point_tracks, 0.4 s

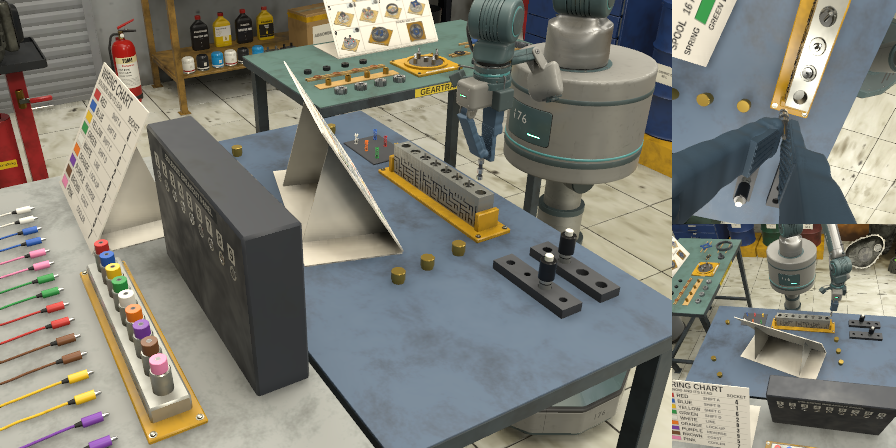R 278 -131 1317, 3 86 50, 88 -26 40, 3. Base. Camera 726, -2 -87 -50
0: (489.2, 90.8, 1.256)
1: (479.0, 154.0, 1.312)
2: (489.0, 151.2, 1.321)
base: (0.000, 0.000, 0.000)

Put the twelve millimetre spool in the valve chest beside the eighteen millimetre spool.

0: (459.5, 73.6, 1.335)
1: (451.6, 133.5, 1.391)
2: (459.8, 131.4, 1.399)
